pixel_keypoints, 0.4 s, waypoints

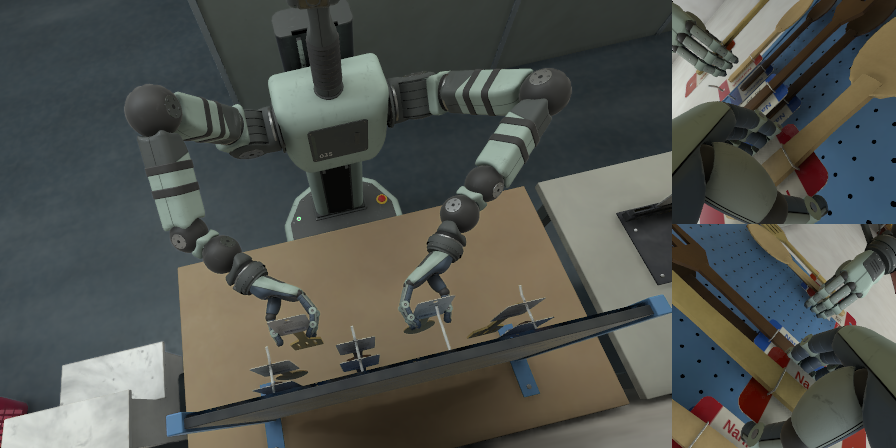R -70 197 719, 26 92 -29, 96 -26 5, 44, tips 12 9 104, 18 69 105, 4 62 104, -11 66 102. L 166 168 715, 18 94 -30, 98 -18 1, 45, tips 13 -10 104, 17 -71 105, 4 -64 104, -10 -66 102. Base. Camera 1044, -7 -41 -91

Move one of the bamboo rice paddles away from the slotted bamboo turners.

R498548500502650503529638502t501514500i500491500m500498500r500497499 L584511510614602512587610512t500487499i499509500m500502500r500503500 B500500500
